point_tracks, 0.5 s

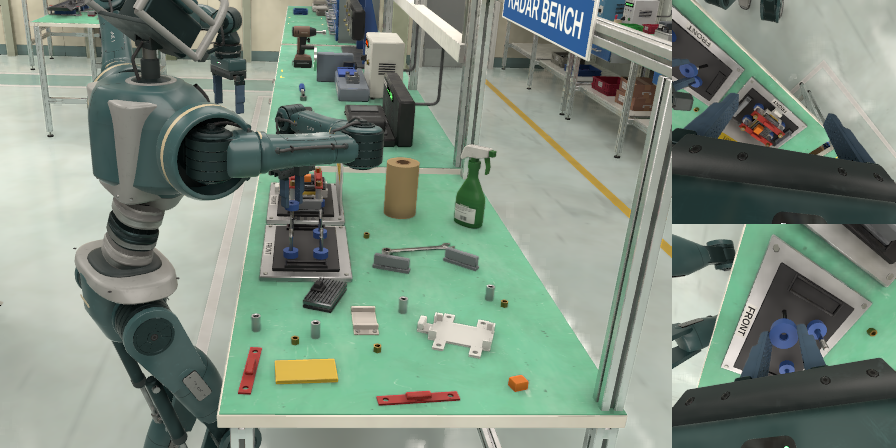R -108 -58 1799, -3 92 39, 72 -25 65, 33. L -276 -310 1884, -3 92 39, -56 -34 75, 110. Base. Camera 1619, 3 -92 -39
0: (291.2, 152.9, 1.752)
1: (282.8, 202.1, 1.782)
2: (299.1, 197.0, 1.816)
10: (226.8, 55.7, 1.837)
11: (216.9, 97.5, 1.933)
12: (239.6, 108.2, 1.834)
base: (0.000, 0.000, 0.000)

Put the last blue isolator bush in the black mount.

0: (291.1, 156.3, 1.756)
1: (287.9, 203.7, 1.797)
2: (294.0, 201.8, 1.810)
